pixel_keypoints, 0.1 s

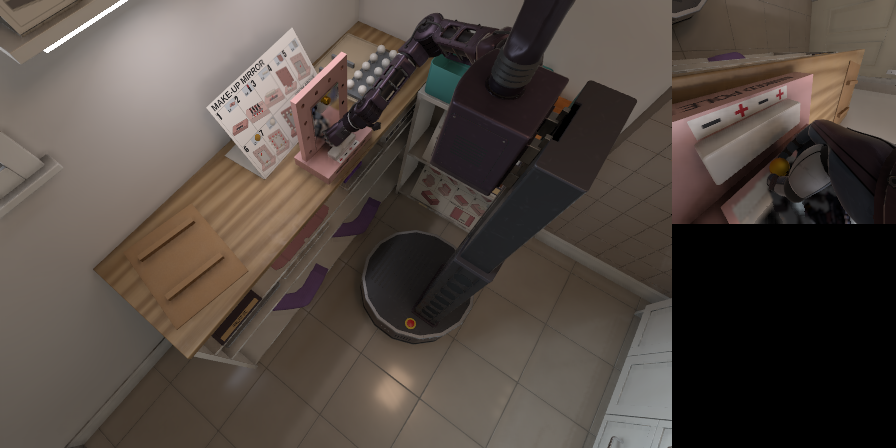R -18 -308 1193, -42 -31 85, -54 84 4, 9, tips 14 24 104, 14 56 105, 6 37 60, -8 33 53, -18 33 48. Base. Camera 1817, -4 -43 -90

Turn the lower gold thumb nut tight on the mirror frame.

R511366500495363501492370499t500518494i502480493m500500498r500500498l500500499 B500500500
